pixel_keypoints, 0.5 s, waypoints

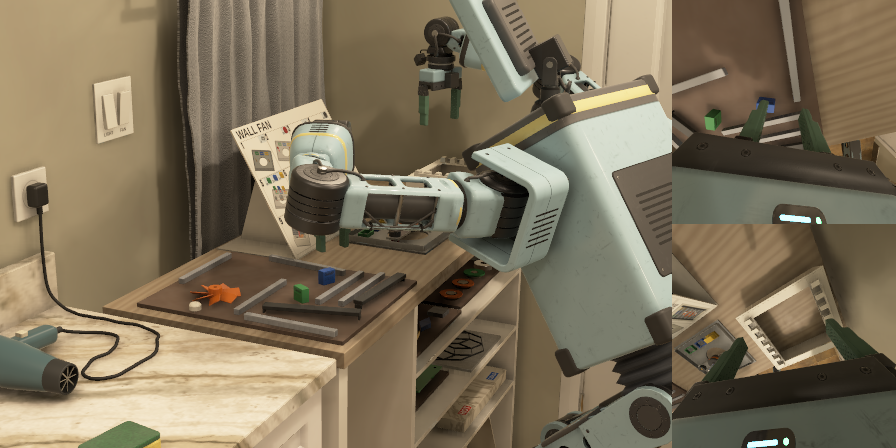R 255 -264 2638, 0 96 28, 69 -20 69, 110. L -7 37 2083, 1 96 28, 83 -17 54, 44. Base. Camera 706, 0 -96 -28

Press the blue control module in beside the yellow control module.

R603266500585344500618333500 L489452487503537488477547485 B500500500
